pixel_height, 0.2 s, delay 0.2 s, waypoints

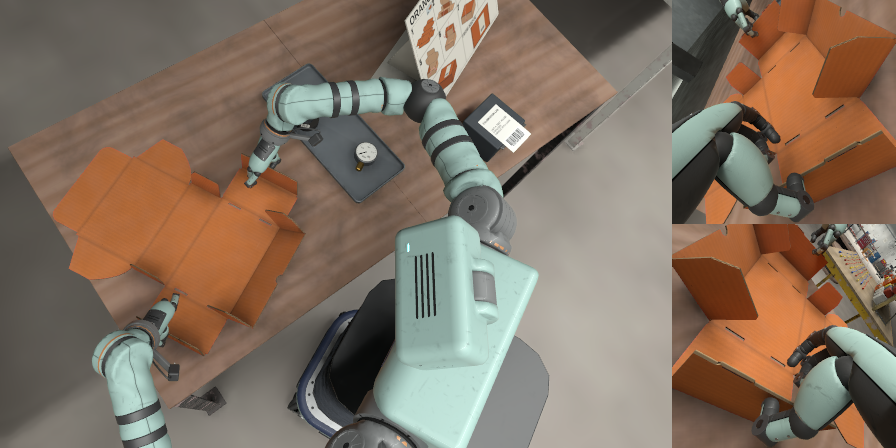R -35 1109 516, 2 100 2, -66 3 -75, 26, tips 15 14 90, 13 68 92, 5 37 62. L -205 1103 180, 0 100 -3, -23 -3 -97, 25, tips 14 -15 89, 13 -68 91, 5 -37 63. Base. Camera 1179, 11 93 34, 99 -12 0

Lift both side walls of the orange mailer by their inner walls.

R260178072473500524503t499497501i499500500 L172318074536500492505t501506501i500500500m500500500 B500500500
